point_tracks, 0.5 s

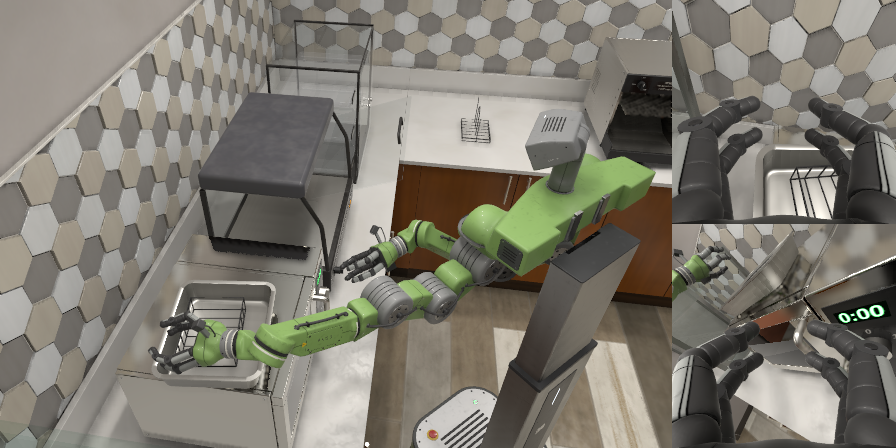R 41 140 1529, -86 44 -26, -28 0 96, 46, tips 18 -31 146, 18 31 147, -18 31 147, -18 -31 147. L -372 254 1146, -96 3 29, 16 -76 62, 46, tips 19 31 146, 18 -31 146, -18 -31 146, -18 31 147. Camera 2323, 0 -76 -65
0: (383.9, 252.8, 1.559)
1: (352.7, 272.5, 1.497)
2: (345.6, 270.6, 1.560)
3: (0.018, -0.031, 0.146)
4: (0.018, 0.031, 0.147)
5: (-0.018, 0.031, 0.147)
6: (-0.018, -0.031, 0.147)
10: (212.8, 342.3, 1.112)
11: (168.9, 326.8, 1.167)
12: (157.8, 354.4, 1.126)
13: (0.019, 0.031, 0.146)
14: (0.018, -0.031, 0.146)
15: (-0.018, -0.031, 0.146)
16: (-0.018, 0.031, 0.147)

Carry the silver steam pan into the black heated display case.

0: (369.9, 232.7, 1.466)
1: (333.7, 258.3, 1.442)
2: (331.0, 249.6, 1.504)
10: (234.0, 346.3, 1.109)
11: (198.6, 344.8, 1.189)
12: (189.3, 371.5, 1.142)
13: (0.019, 0.031, 0.147)
